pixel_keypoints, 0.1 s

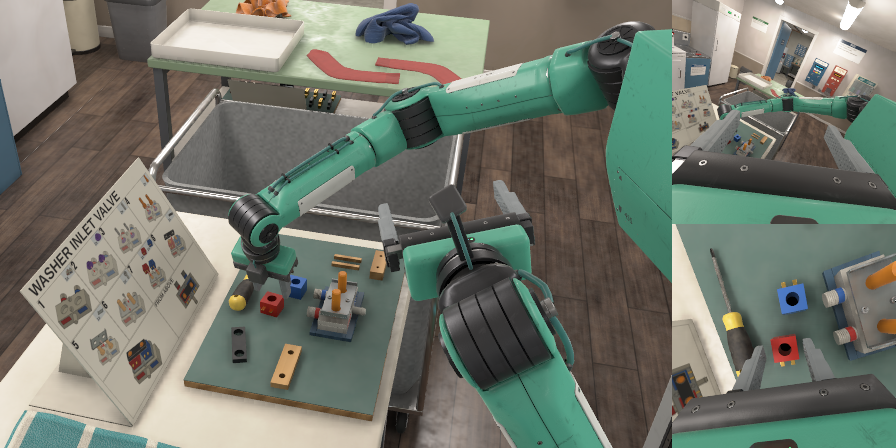R -124 122 1487, 8 62 78, 93 23 -27, 49. L 111 -19 793, -8 -51 86, 98 -20 -2, 110. Base. Camera 1028, 4 -82 -57

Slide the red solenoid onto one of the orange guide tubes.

R426541501420588501452601501 L633569500 B500500500
